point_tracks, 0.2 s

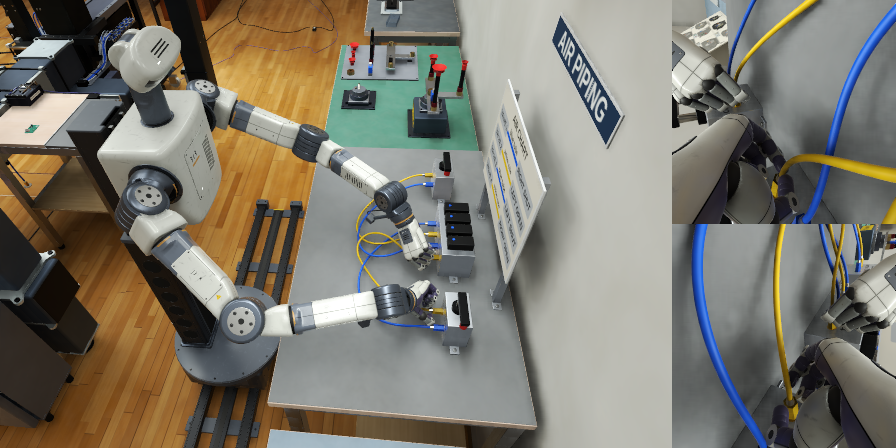R 254 234 1149, 72 58 38, 7 -61 79, 10, tips 17 29 106, 18 65 107, 6 43 74, -10 40 66, -22 40 58. L 271 103 1269, 74 44 51, 13 -84 53, 0, tips 18 -36 106, 19 -53 108, 7 -45 63, -11 -43 56, -22 -42 51. Base. Camera 1895, -4 -68 -73
0: (401.6, 288.1, 1.104)
1: (432.5, 316.5, 1.137)
2: (431.3, 307.8, 1.161)
3: (0.017, 0.029, 0.106)
4: (0.018, 0.065, 0.107)
5: (0.006, 0.043, 0.074)
6: (-0.010, 0.040, 0.066)
7: (-0.022, 0.040, 0.058)
10: (401.4, 241.0, 1.208)
11: (428.8, 255.4, 1.274)
12: (428.7, 261.5, 1.264)
13: (0.018, -0.036, 0.106)
14: (0.019, -0.053, 0.108)
15: (0.007, -0.045, 0.063)
16: (-0.011, -0.043, 0.056)
17: (-0.022, -0.042, 0.051)
base: (0.000, 0.000, 0.000)

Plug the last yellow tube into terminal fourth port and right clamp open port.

0: (401.0, 287.0, 1.105)
1: (432.1, 315.8, 1.137)
2: (431.1, 307.1, 1.160)
3: (0.018, 0.029, 0.106)
4: (0.018, 0.064, 0.108)
7: (-0.022, 0.040, 0.059)
10: (401.2, 241.0, 1.207)
11: (428.7, 255.3, 1.274)
12: (428.5, 261.5, 1.263)
13: (0.019, -0.042, 0.104)
14: (0.020, -0.047, 0.104)
17: (-0.022, -0.042, 0.050)
